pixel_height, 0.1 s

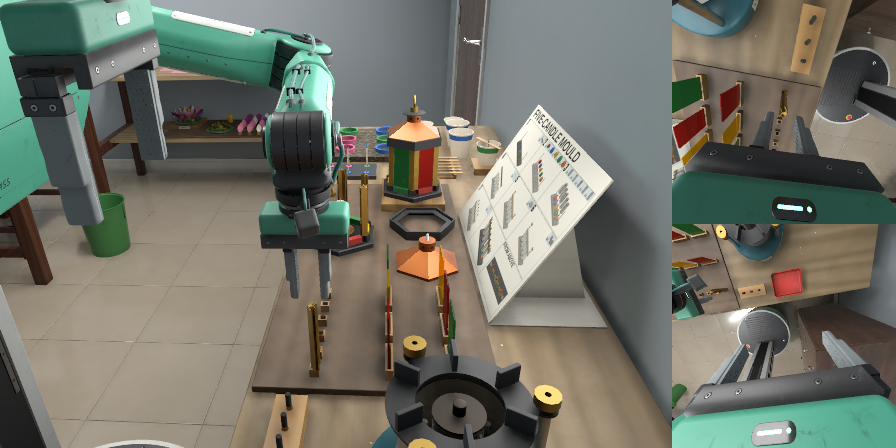R -164 141 375, 0 100 0, -7 0 -100, 110. L -50 411 619, 0 100 -1, -100 0 8, 30. Base. Camera 575, -2 45 89, 100 3 0

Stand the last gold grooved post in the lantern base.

R121171433 L309288161 B500500500
